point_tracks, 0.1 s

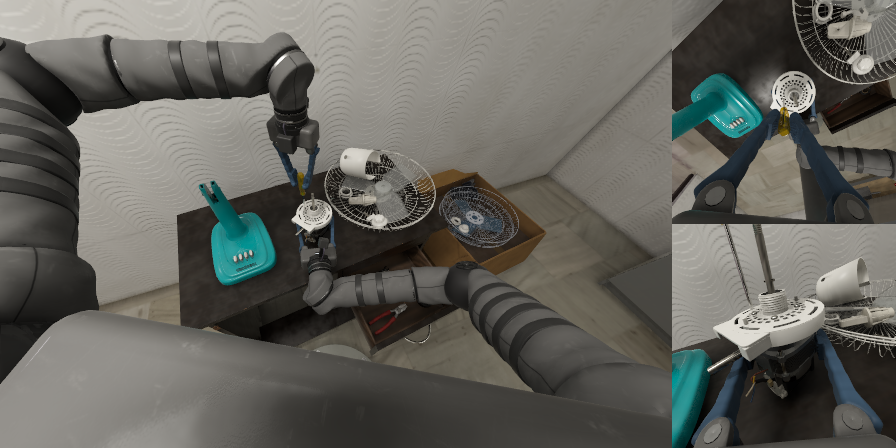R -68 -5 738, -13 -74 66, 99 -9 10, 92. L -90 -111 579, -2 59 81, 95 26 -17, 13. Camera 942, 0 -58 -81
0: (317.2, 251.5, 0.658)
1: (297.2, 223.2, 0.732)
2: (331.3, 220.1, 0.743)
10: (294.1, 138.6, 0.481)
11: (306.1, 181.5, 0.576)
12: (294.2, 178.6, 0.581)

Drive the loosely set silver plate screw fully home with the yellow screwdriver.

0: (317.1, 251.5, 0.659)
1: (298.6, 223.1, 0.734)
2: (329.7, 220.2, 0.743)
10: (294.1, 141.8, 0.488)
11: (303.8, 183.0, 0.584)
12: (296.5, 181.6, 0.586)
